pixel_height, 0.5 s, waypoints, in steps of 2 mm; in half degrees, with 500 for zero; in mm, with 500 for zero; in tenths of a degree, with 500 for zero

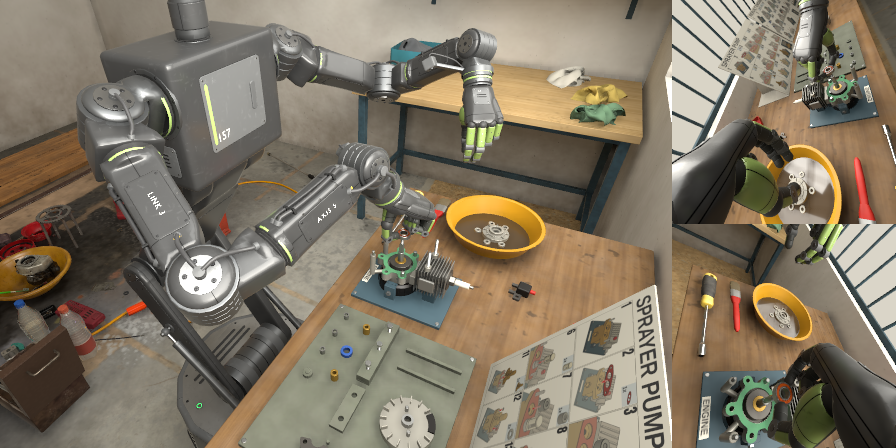R 123 524 652, -1 100 0, 90 0 44, 12, tips 17 28 107, 18 65 108, 6 45 63, -10 42 56, -22 42 51. L 282 444 851, 1 100 -2, 0 2 100, 26, tips 15 -26 124, 23 -67 125, 6 -67 125, -10 -40 66, -21 -39 60. Base. Camera 1476, -1 60 80, 100 2 0

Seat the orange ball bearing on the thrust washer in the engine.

R401250460500500500488t499504498i501493497m500500500r500500500l500500500 L467151516500500500501t500501501i500500500m500499500r500499499l500500500 B500500500
